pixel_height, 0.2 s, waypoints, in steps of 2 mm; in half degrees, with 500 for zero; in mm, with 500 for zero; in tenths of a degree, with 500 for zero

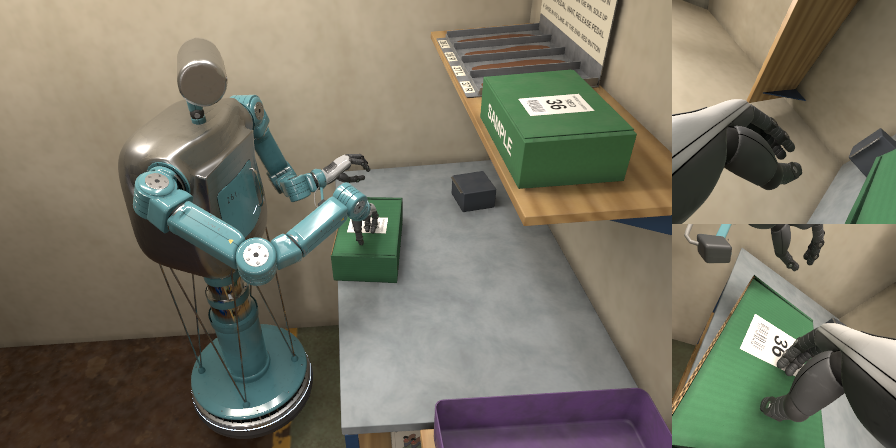R 6 942 1209, 1 100 1, 44 -2 90, 43, tips 15 18 124, 21 76 125, 4 76 125. L 15 875 1438, 75 53 39, -47 85 -24, 16, tips 15 -32 124, 21 -62 125, 4 -62 125. Base. Camera 1901, -5 60 80, 100 8 0

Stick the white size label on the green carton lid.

R365235477500500500499t500500500i500500501m500500500 L363172513500500500499t500500500i500500500m500500500 B500500500
